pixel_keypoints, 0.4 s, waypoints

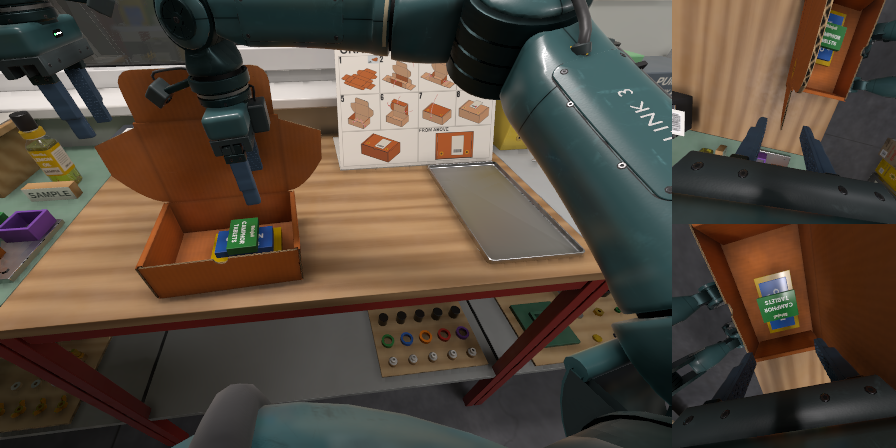R -127 -70 442, 8 72 69, -16 -67 72, 81. L -356 -150 418, 5 73 68, 16 66 -73, 46. Base. Camera 1210, 0 -74 -68

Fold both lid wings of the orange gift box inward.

R443225414455396425453351428 L193197500 B500500500
